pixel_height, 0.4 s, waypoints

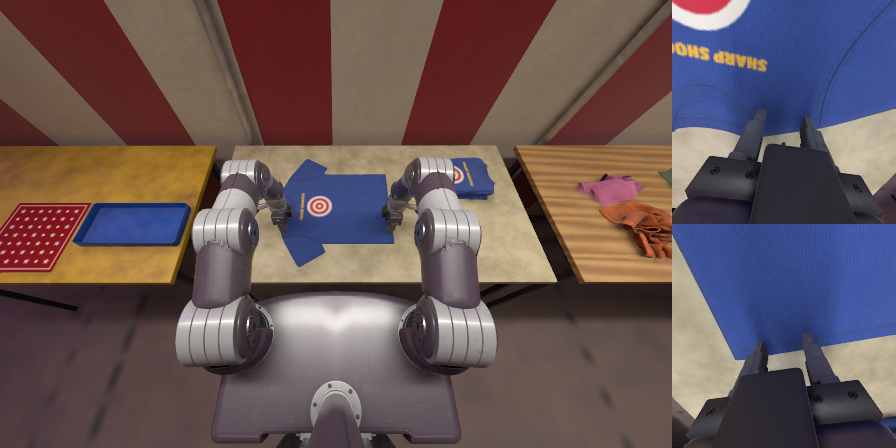R 220 890 507, 0 100 0, 1 0 100, 49. L -212 892 509, 0 100 -1, 0 -1 -100, 49. Base. Head 0 60. Camera 912, 0 87 50, 100 0 0

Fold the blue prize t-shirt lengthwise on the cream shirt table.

R388224019 L284224015 B500500500
